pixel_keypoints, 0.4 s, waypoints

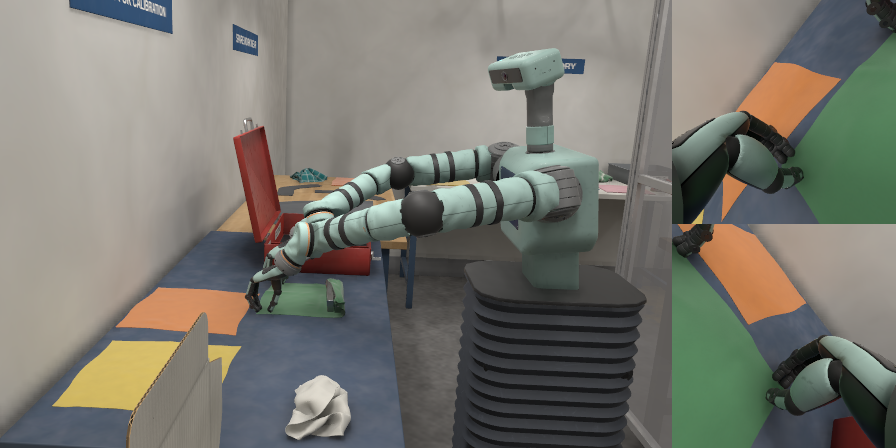R -153 149 1606, -8 97 22, -99 -5 -12, 10, tips 13 29 104, 18 52 105, 4 52 105. L -166 193 1412, -7 97 23, 98 11 -16, 14, tips 13 -26 104, 17 -52 105, 3 -54 105. Base. Camera 528, 4 -97 -23

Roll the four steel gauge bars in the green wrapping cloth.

R445518500446583500438583501t500503500i500497500m500499500 L431549499434624500423621499t500498499i500503500m500502499 B500500500
